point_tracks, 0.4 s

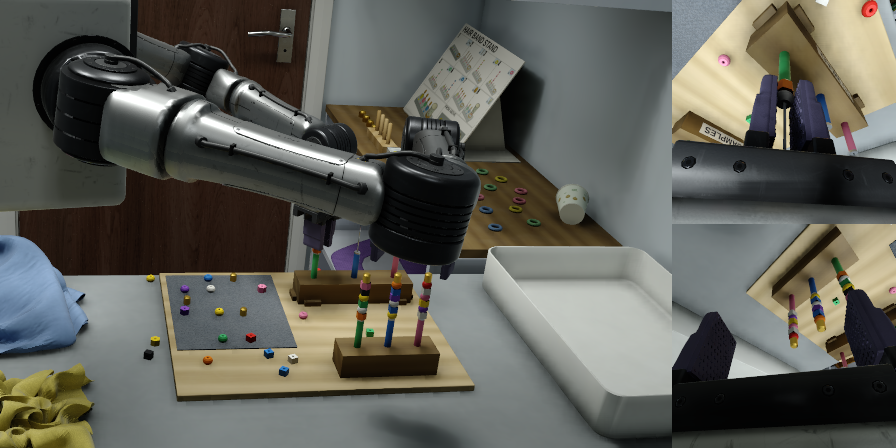R 110 49 1406, -11 91 39, -92 -24 30, 94. L -32 27 1722, -11 91 39, 60 -25 76, 15. Base. Camera 831, 11 -91 -39
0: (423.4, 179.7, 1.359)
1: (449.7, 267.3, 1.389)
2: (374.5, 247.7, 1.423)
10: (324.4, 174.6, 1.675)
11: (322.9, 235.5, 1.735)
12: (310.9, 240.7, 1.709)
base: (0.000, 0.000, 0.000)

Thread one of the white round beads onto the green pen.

10: (324.5, 174.1, 1.675)
11: (325.6, 233.9, 1.741)
12: (308.4, 241.4, 1.703)
